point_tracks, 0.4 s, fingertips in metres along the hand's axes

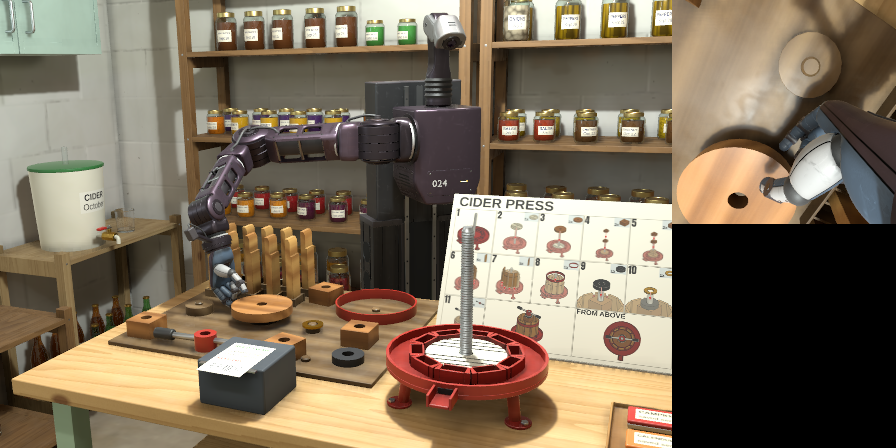R -204 156 1537, 69 59 -42, -37 79 49, 21, tips 13 16 104, 13 62 105, 6 37 62, -8 34 55, -18 33 50. Base. Camera 526, -2 -98 -22
0: (204.1, 262.0, 1.587)
1: (241.7, 289.7, 1.527)
2: (235.8, 303.8, 1.547)
3 thumb: (0.013, 0.016, 0.104)
4 index: (0.013, 0.062, 0.105)
5 middle: (0.006, 0.037, 0.062)
6 ring: (-0.008, 0.034, 0.055)
7 little: (-0.018, 0.033, 0.050)
base: (0.000, 0.000, 0.000)

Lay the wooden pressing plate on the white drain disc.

0: (209.5, 265.4, 1.578)
1: (247.2, 294.3, 1.519)
2: (241.9, 306.8, 1.536)
3 thumb: (0.013, 0.021, 0.104)
4 index: (0.013, 0.058, 0.105)
5 middle: (0.006, 0.036, 0.062)
7 little: (-0.018, 0.033, 0.049)
